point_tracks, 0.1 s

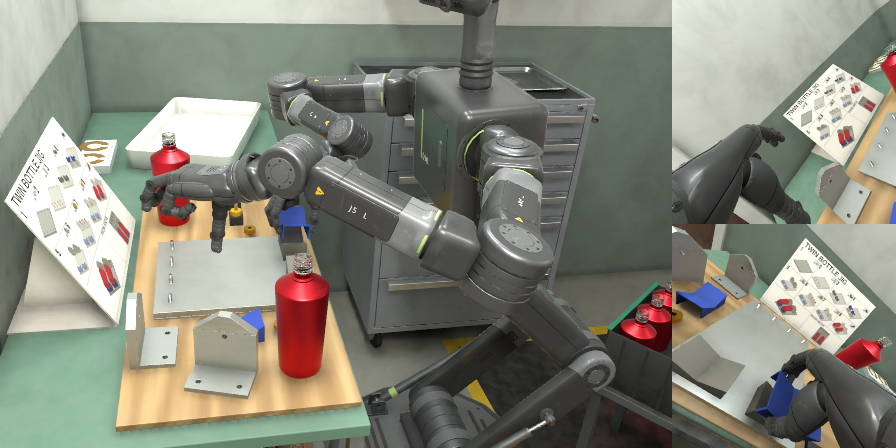R -91 5 1417, -11 89 44, -98 -1 -22, 52, tips 15 9 124, 24 76 125, 7 76 125, -10 43 56, -22 42 51. L -227 -1 1006, -44 72 54, 84 55 -5, 96, tips 16 12 123, 24 -105 124, 6 -106 125, -10 -40 66, -21 -39 60. Base. Camera 762, 5 -89 -46
0: (296.5, 172.6, 1.364)
1: (308.8, 225.5, 1.425)
2: (274.8, 225.3, 1.409)
3: (0.015, 0.009, 0.124)
4: (0.024, 0.076, 0.125)
5: (0.007, 0.076, 0.125)
6: (-0.010, 0.043, 0.056)
7: (-0.022, 0.042, 0.051)
10: (210.4, 160.6, 0.941)
11: (215.2, 243.9, 1.003)
12: (151.1, 201.4, 1.009)
13: (0.016, 0.012, 0.123)
14: (0.024, -0.105, 0.124)
15: (0.006, -0.106, 0.125)
16: (-0.010, -0.040, 0.066)
17: (-0.021, -0.039, 0.060)
base: (0.000, 0.000, 0.000)

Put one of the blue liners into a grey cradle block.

0: (292.0, 172.8, 1.364)
1: (304.8, 224.9, 1.424)
2: (277.7, 226.4, 1.412)
3: (0.016, 0.030, 0.122)
4: (0.023, 0.066, 0.124)
5: (0.006, 0.065, 0.122)
6: (-0.010, 0.044, 0.055)
7: (-0.021, 0.042, 0.051)
10: (210.4, 160.5, 0.942)
11: (215.2, 243.7, 1.003)
12: (151.1, 201.2, 1.009)
14: (0.024, -0.106, 0.125)
15: (0.006, -0.107, 0.125)
